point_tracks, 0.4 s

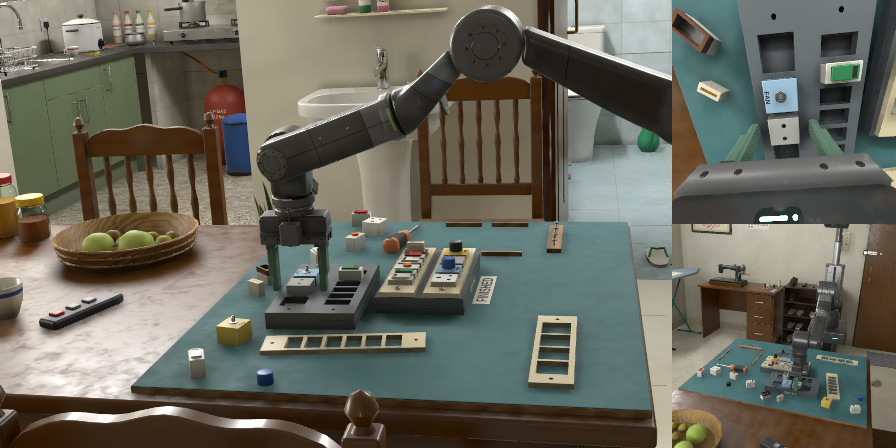R -59 98 1624, 7 96 27, 98 -1 -21, 70. Base. Camera 573, -7 -96 -26
0: (293.6, 212.2, 1.592)
1: (273.4, 281.7, 1.634)
2: (325.7, 281.8, 1.615)
base: (0.000, 0.000, 0.000)

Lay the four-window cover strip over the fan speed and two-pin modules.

0: (295.3, 209.2, 1.588)
1: (274.9, 279.0, 1.630)
2: (327.4, 279.0, 1.611)
